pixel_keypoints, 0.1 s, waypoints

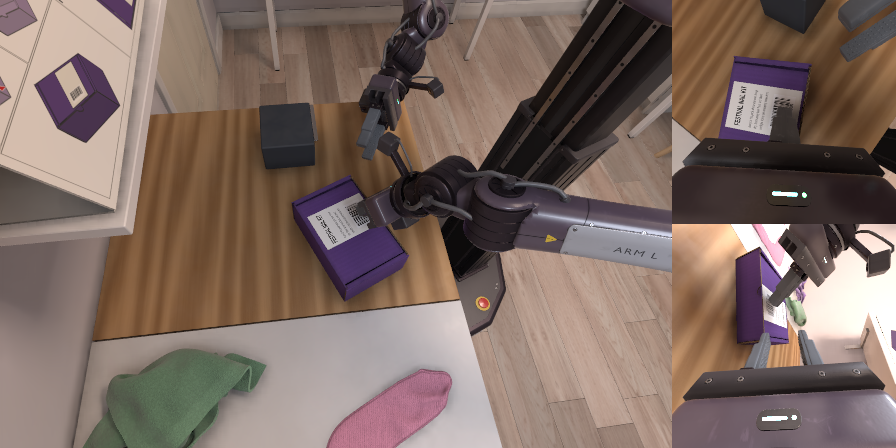R 57 -145 696, -38 91 -18, -26 -29 -92, 40. L 52 -28 674, -46 11 88, 78 -42 46, 0. Base. Camera 668, 4 -46 -88

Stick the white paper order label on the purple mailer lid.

R551304500531395500525372500 L567465516530477513522483513 B500500500
